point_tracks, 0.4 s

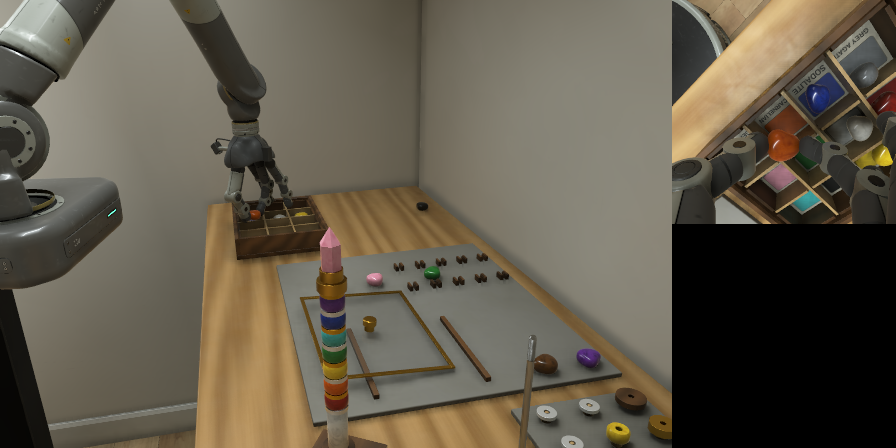R -192 -35 1286, 4 94 34, 55 -31 78, 28, tips 0 -27 176, 30 96 176, 0 25 178, -30 94 176. Base. Camera 486, -3 -94 -35
0: (247.4, 157.4, 1.245)
1: (245.1, 211.0, 1.268)
2: (258.8, 205.2, 1.305)
3: (0.000, -0.027, 0.176)
4: (0.030, 0.096, 0.176)
5: (0.000, 0.025, 0.178)
6: (-0.030, 0.094, 0.176)
base: (0.000, 0.000, 0.000)

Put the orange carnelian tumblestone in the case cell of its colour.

0: (246.2, 160.3, 1.248)
1: (246.0, 212.8, 1.277)
2: (255.7, 208.6, 1.302)
3: (0.000, -0.020, 0.173)
5: (0.000, 0.013, 0.175)
